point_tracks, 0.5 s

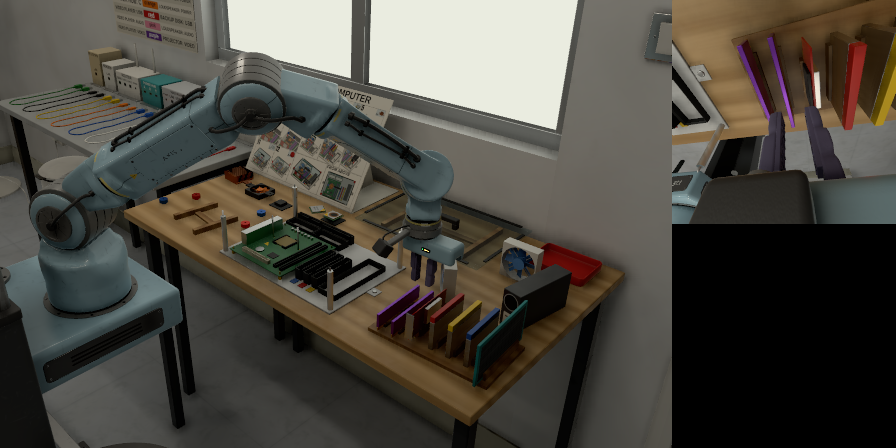R 151 92 1191, -1 89 46, 76 31 -58, 19. Base. Camera 742, 0 -89 -46
0: (422.1, 214.7, 1.136)
1: (408.6, 269.6, 1.202)
2: (426.4, 277.2, 1.179)
base: (0.000, 0.000, 0.000)

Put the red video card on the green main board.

0: (433.4, 222.3, 1.118)
1: (419.2, 277.6, 1.184)
2: (437.6, 285.4, 1.161)
